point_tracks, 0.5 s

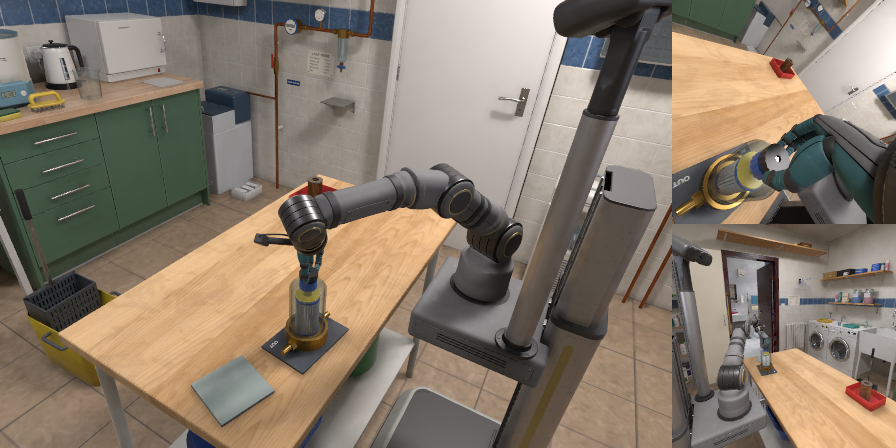R -55 99 905, -6 86 51, 24 -48 84, 31, tips 12 16 104, 18 60 106, 3 59 105. Base. Camera 1558, 6 -86 -50
0: (310.3, 221.0, 0.844)
1: (304.8, 278.0, 0.883)
2: (311.9, 264.0, 0.926)
3: (0.012, 0.016, 0.104)
4: (0.018, 0.060, 0.106)
5: (0.003, 0.059, 0.105)
base: (0.000, 0.000, 0.000)

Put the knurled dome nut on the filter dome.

0: (308.4, 221.4, 0.844)
1: (309.0, 280.0, 0.880)
2: (304.7, 263.3, 0.928)
3: (0.012, 0.012, 0.105)
4: (0.018, 0.064, 0.106)
5: (0.002, 0.063, 0.106)
